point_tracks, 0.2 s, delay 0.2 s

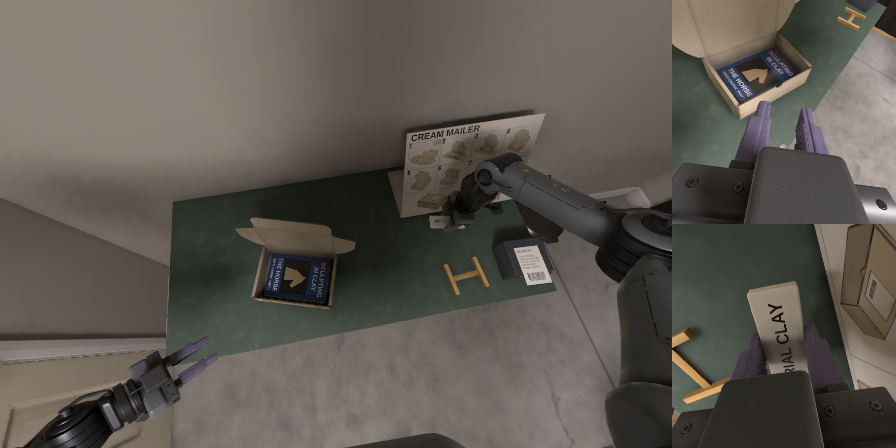R 361 -8 881, 0 37 93, 2 -93 37, 40. L -273 268 575, 67 -32 67, 63 72 -30, 28. Base. Head -8 68. Camera 884, 0 -37 -93
0: (463.0, 204.2, 0.770)
1: (448.0, 229.0, 0.870)
2: (445.5, 211.9, 0.892)
10: (140.3, 391.7, 0.495)
11: (211.4, 359.9, 0.568)
12: (200.1, 340.3, 0.582)
base: (0.000, 0.000, 0.000)
head: (-0.140, 1.187)

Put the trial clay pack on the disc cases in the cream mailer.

0: (465.1, 202.1, 0.758)
1: (449.6, 227.0, 0.859)
2: (447.1, 210.8, 0.879)
10: (140.2, 391.7, 0.495)
11: (211.4, 359.9, 0.568)
12: (200.0, 340.3, 0.582)
